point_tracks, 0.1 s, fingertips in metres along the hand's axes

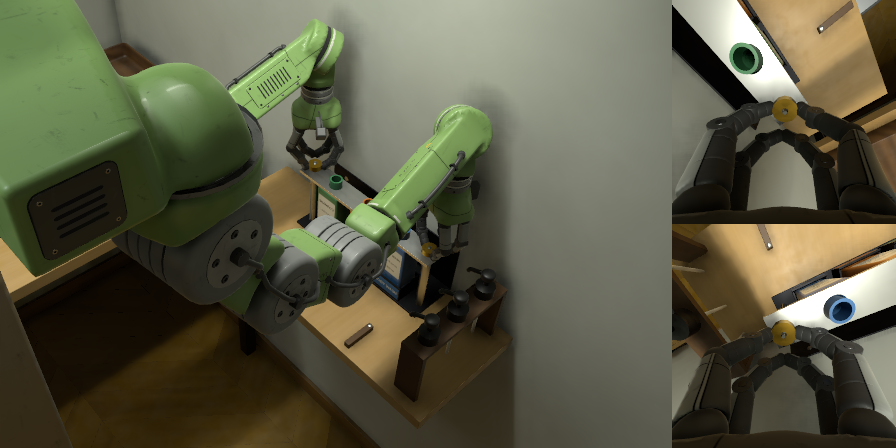R 182 38 1294, -4 71 70, -36 -67 65, 19, tips 17 -17 145, 18 18 145, -18 5 146, -18 -4 146. L -42 -131 1450, -5 70 71, -99 4 -10, 19, tips 19 18 145, 18 -17 146, -18 -6 145, -18 3 146. Base. Camera 1089, 5 -71 -71
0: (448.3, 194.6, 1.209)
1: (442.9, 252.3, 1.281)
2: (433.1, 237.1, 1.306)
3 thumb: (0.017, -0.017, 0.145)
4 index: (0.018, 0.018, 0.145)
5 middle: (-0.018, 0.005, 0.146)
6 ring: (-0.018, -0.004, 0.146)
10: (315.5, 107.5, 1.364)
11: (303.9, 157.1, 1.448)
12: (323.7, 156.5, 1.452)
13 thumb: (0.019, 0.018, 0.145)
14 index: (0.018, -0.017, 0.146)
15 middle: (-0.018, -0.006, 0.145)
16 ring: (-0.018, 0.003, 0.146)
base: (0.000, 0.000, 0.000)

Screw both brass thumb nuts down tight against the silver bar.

0: (448.2, 194.0, 1.209)
1: (440.8, 248.9, 1.285)
2: (434.7, 239.4, 1.301)
3 thumb: (0.018, 0.014, 0.127)
4 index: (0.018, -0.026, 0.116)
5 middle: (-0.018, -0.038, 0.109)
6 ring: (-0.018, 0.038, 0.109)
10: (317.1, 106.5, 1.363)
11: (309.3, 155.5, 1.449)
12: (321.6, 156.4, 1.449)
13 thumb: (0.018, -0.014, 0.127)
14 index: (0.020, 0.028, 0.115)
15 middle: (-0.018, 0.037, 0.111)
16 ring: (-0.018, -0.040, 0.108)
